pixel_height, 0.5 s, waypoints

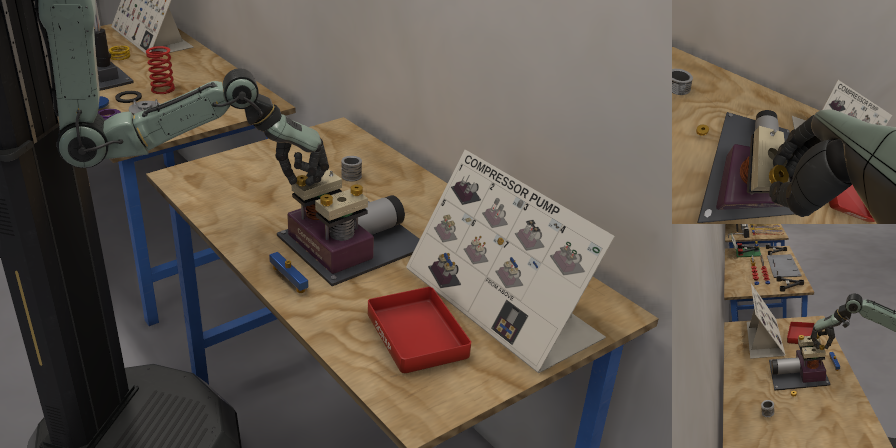R -84 914 1636, 0 100 0, 99 0 10, 18, tips 19 37 148, 31 75 150, 8 73 149, -14 49 70. Base. Camera 1103, 0 54 84, 100 1 0

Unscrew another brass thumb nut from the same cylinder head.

R300176190500433500485t502516495i498488497m500494497r500503497 B500500500
